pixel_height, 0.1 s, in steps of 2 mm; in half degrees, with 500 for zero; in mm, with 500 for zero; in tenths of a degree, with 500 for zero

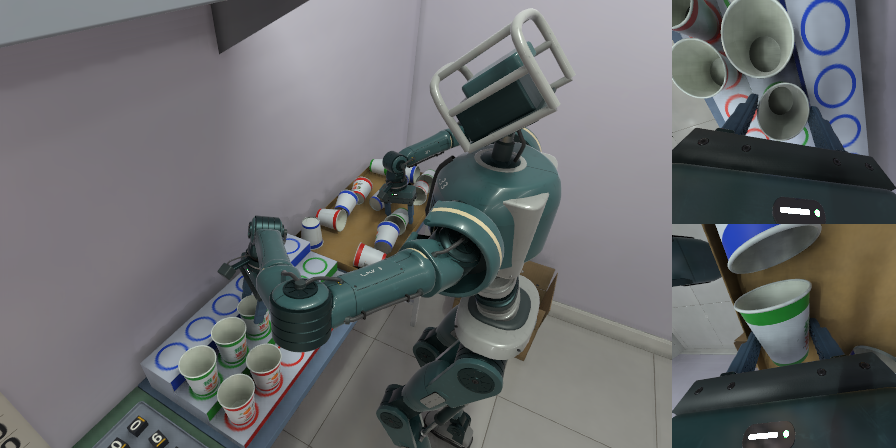R 211 818 1115, 15 98 -9, -89 17 43, 65. L -198 719 640, -24 96 -12, -50 -1 87, 70. Base. Camera 1703, 0 60 80, 100 1 0

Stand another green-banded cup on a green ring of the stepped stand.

R399218442500500500484 L252306492500500500512
